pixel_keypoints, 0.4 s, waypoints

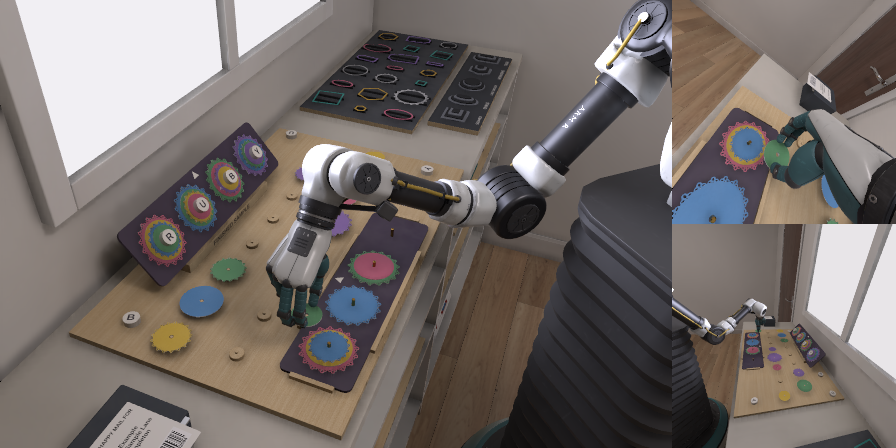R -48 133 935, -3 80 60, -46 52 -72, 32, tips 15 23 124, 24 69 125, 6 71 126, -10 43 56, -22 42 51. Base. Camera 756, 2 -79 -61

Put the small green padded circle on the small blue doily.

R495561482499639478487662488t500507499i499498500m500494498r500501500l501499501 B500500500
